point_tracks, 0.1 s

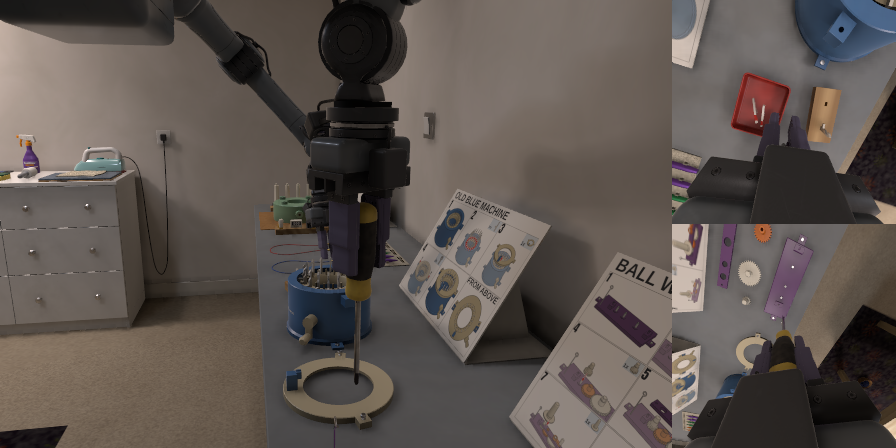R 24 35 514, -1 97 23, -74 15 -65, 30. L -18 79 1302, 10 99 -4, -93 8 -37, 16. Base. Camera 473, 1 -97 -23
0: (360.8, 139.0, 0.486)
1: (374.9, 252.1, 0.530)
2: (340.5, 261.5, 0.498)
10: (323.6, 207.6, 1.307)
11: (321.8, 253.8, 1.296)
12: (334.5, 252.4, 1.309)
base: (0.000, 0.000, 0.000)

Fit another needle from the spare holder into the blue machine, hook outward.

0: (360.8, 138.5, 0.485)
1: (365.1, 254.4, 0.520)
2: (351.3, 258.2, 0.507)
10: (306.8, 208.4, 1.277)
11: (302.5, 255.2, 1.284)
12: (315.3, 253.7, 1.299)
